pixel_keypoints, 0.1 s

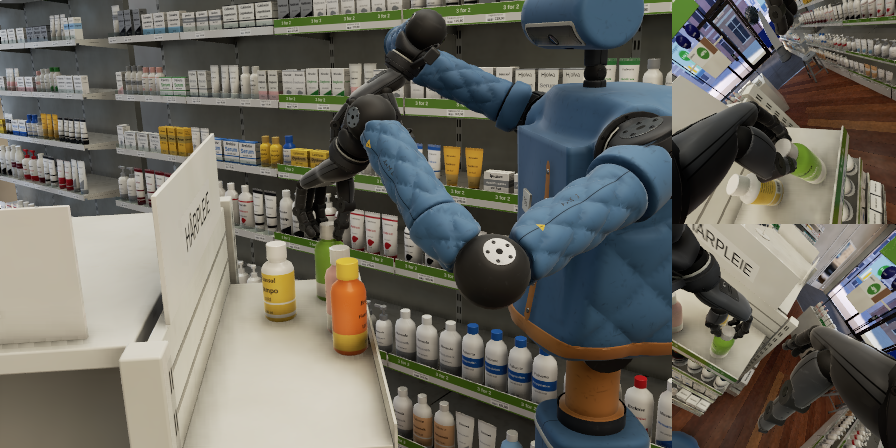R 63 -143 1266, 5 97 26, -100 5 -1, 96, tips 17 -13 122, 29 106 123, 6 107 125, -18 107 121. L -11 8 1168, 1 96 29, 72 19 -66, 20, tips 17 -29 124, 25 -66 125, 6 -63 125, -14 -59 121. Camera 426, -5 -97 -26

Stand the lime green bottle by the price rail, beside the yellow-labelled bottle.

R532279500 L492402500498511505488506497t500496499i500502499m500501499r500500500
